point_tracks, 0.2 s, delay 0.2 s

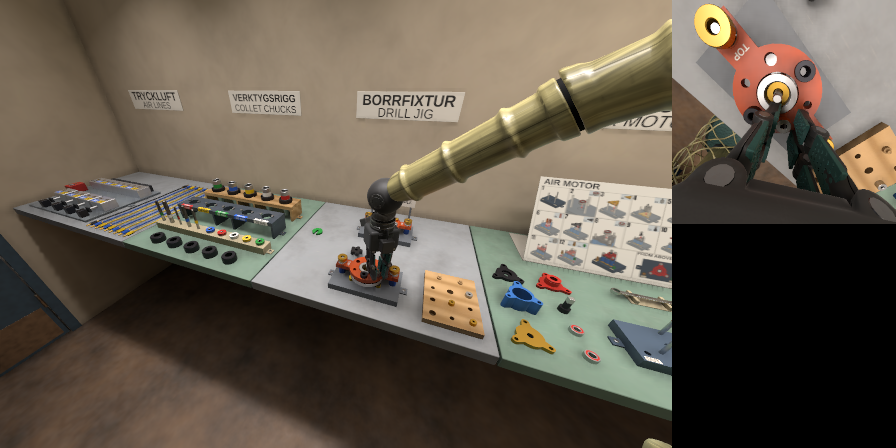R 120 132 669, 1 86 51, 98 -11 18, 21. Base. Head -2 31. Camera 536, 0 -86 -51
0: (380.1, 233.7, 0.608)
1: (369.6, 269.3, 0.665)
2: (382.9, 267.2, 0.672)
base: (0.000, 0.000, 0.000)
head: (-0.042, 0.538)

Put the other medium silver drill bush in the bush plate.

0: (387.6, 224.0, 0.590)
1: (376.1, 261.4, 0.647)
2: (389.8, 259.5, 0.654)
head: (-0.040, 0.538)
